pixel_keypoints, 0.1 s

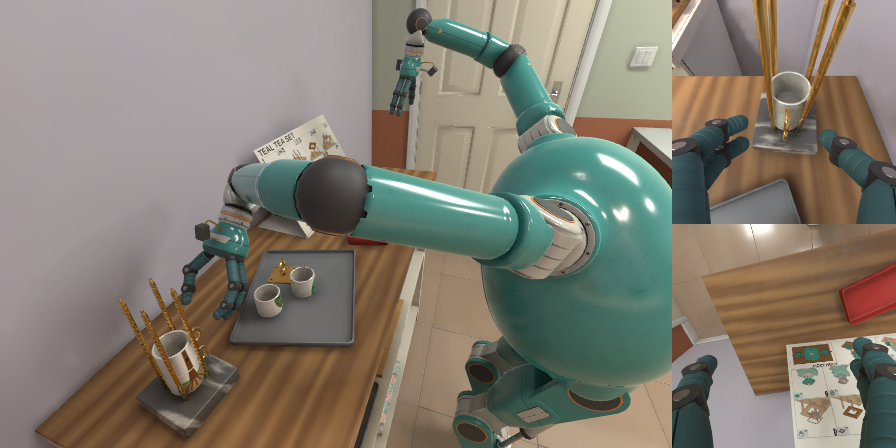R 224 -391 1104, -7 81 58, -50 48 -72, 126, tips 0 -75 146, 12 74 147, -12 74 147. L -233 141 597, -28 94 -19, -90 -18 39, 69, tips 0 44 146, 12 -42 147, -12 -42 147. Base. Camera 574, -5 -85 -53

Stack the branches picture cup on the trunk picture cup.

R574263501 L407506575371590563411602580t500500500i500500500m500500500 B500500500
